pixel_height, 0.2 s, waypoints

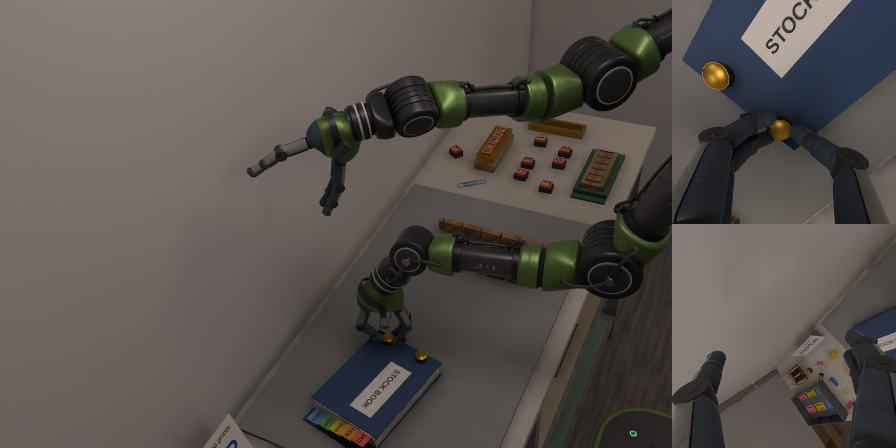R -147 762 1044, -68 73 -9, 71 69 18, 126, tips 0 -75 145, 12 74 147, -12 74 146. L -16 1180 1083, 4 100 0, -100 4 3, 13, tips 0 14 143, 12 -17 145, -12 -16 145. Base. Camera 1243, -6 63 78, 100 10 0

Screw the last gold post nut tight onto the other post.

R292186481t500500500i500500500m500500500 L385335063500492500499t500502500 B500501500
